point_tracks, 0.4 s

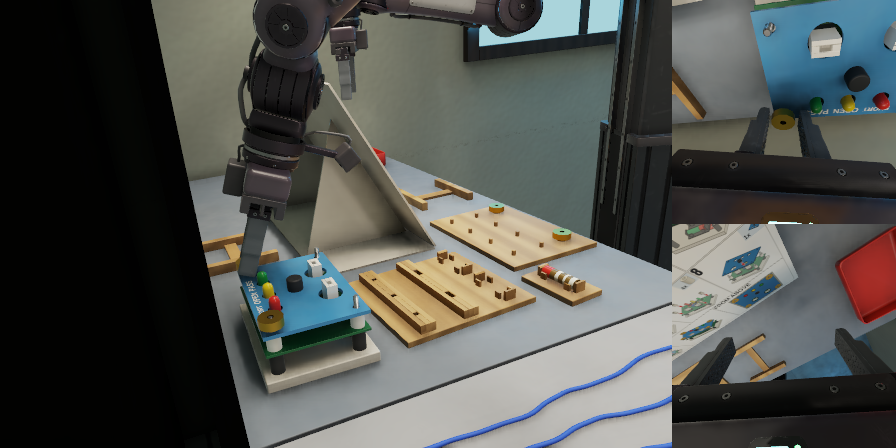R 26 -275 1022, 9 93 36, 10 -37 92, 110. L -104 41 595, -25 92 30, 13 34 -93, 31. Base. Camera 322, -9 -93 -36
0: (342.8, 26.6, 0.979)
1: (345.1, 93.0, 0.962)
2: (350.2, 85.6, 1.082)
10: (268.7, 161.2, 0.559)
11: (247.6, 266.3, 0.571)
12: (248.8, 248.9, 0.619)
base: (0.000, 0.000, 0.000)

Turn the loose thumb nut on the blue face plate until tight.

0: (342.0, 27.0, 0.980)
1: (344.4, 93.3, 0.963)
2: (349.5, 85.9, 1.083)
10: (253.1, 157.5, 0.591)
11: (263.2, 260.4, 0.585)
12: (230.0, 254.8, 0.610)
